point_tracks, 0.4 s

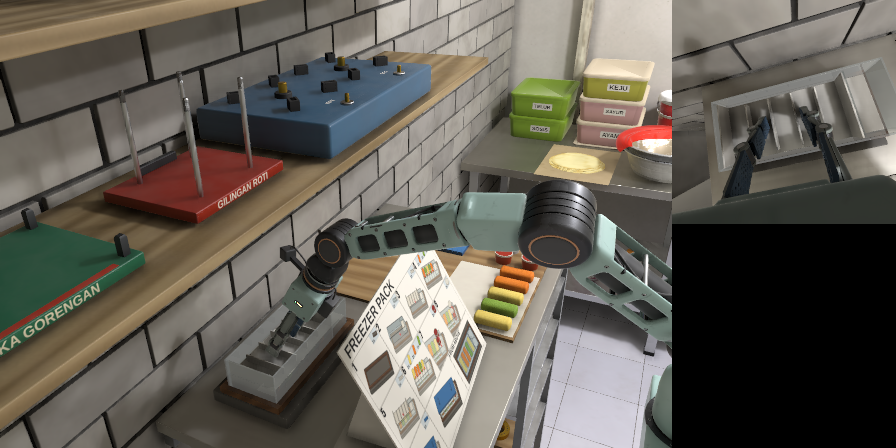R -101 221 1164, -39 68 63, 48 -44 76, 56. Base. Camera 825, -5 -89 -46
0: (305.2, 299.2, 1.089)
1: (272.8, 347.3, 1.135)
2: (293.8, 324.7, 1.193)
base: (0.000, 0.000, 0.000)

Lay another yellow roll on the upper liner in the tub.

0: (313.9, 269.3, 1.067)
1: (280.0, 319.3, 1.113)
2: (301.3, 297.8, 1.171)
